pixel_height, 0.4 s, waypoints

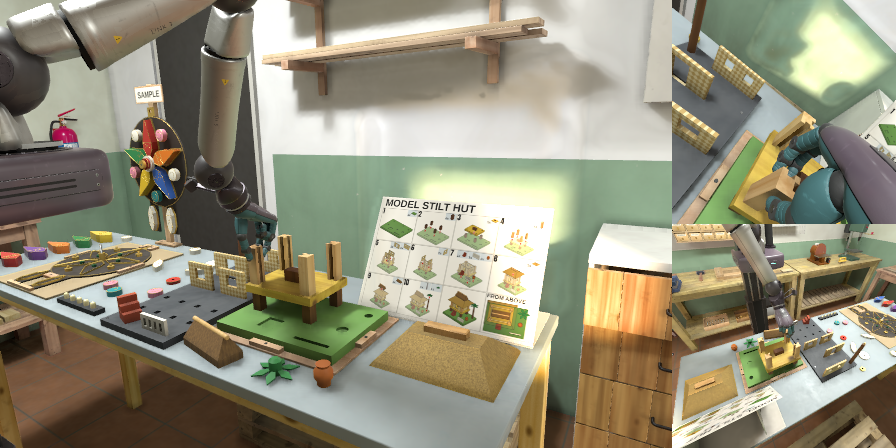R -199 306 1027, 0 100 2, 53 -1 85, 22, tips 15 28 124, 24 65 125, 7 65 125, -10 43 56, -22 42 51. Base. Camera 455, -1 23 97, 100 4 0

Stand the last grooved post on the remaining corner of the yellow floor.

R254250154499500500520t500490500i500510500m500511500r500498504l500498504 B499500500
